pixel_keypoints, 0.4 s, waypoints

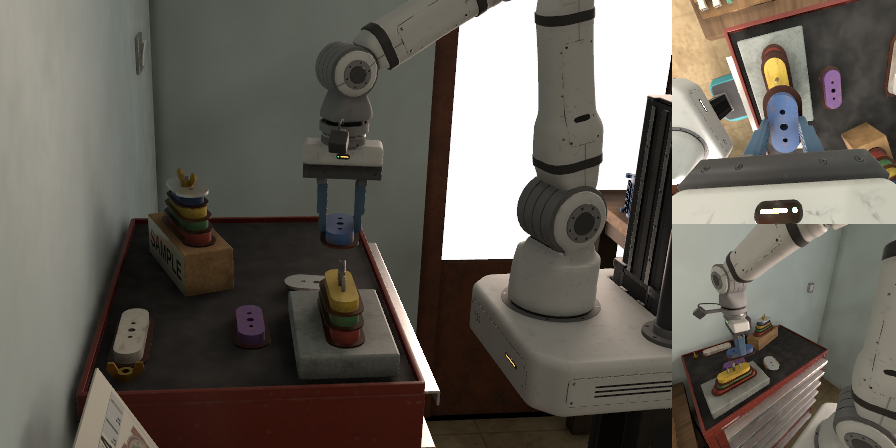R 6 -2 1267, -4 94 35, -100 -4 -1, 39. Base. Camera 1568, 3 -94 -34

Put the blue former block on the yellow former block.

R509403479523523482489523477 B500500500
